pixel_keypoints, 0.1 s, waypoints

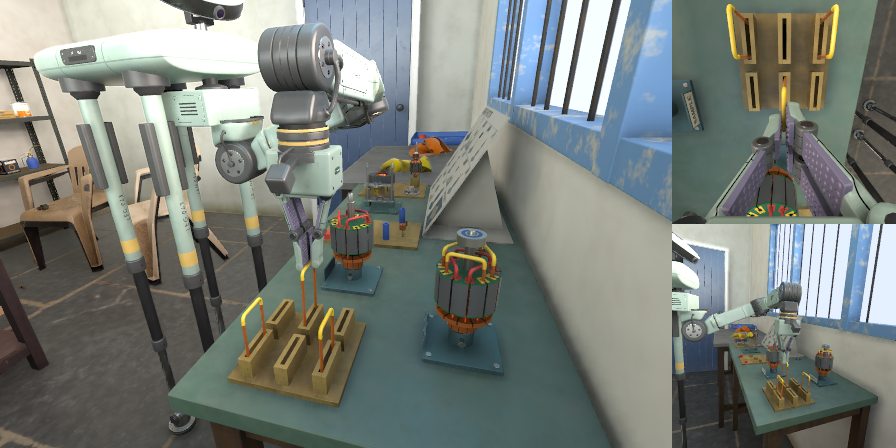R -35 42 471, 3 93 37, -95 -8 29, 3. Base. Camera 341, -5 -93 -37

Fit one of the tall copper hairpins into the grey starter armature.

R465295440478442442467440447 B500500500
